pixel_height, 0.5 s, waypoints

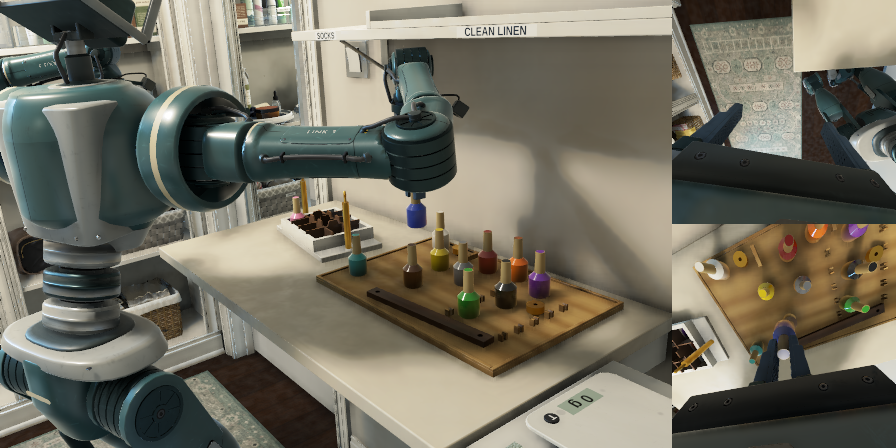R 115 304 1058, 0 100 -1, 43 -1 -90, 15. L -494 252 1370, 0 100 0, 30 0 -95, 110. Base. Camera 483, -2 32 95, 100 8 0

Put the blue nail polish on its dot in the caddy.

R367167183501500499485 L119149231 B500500500
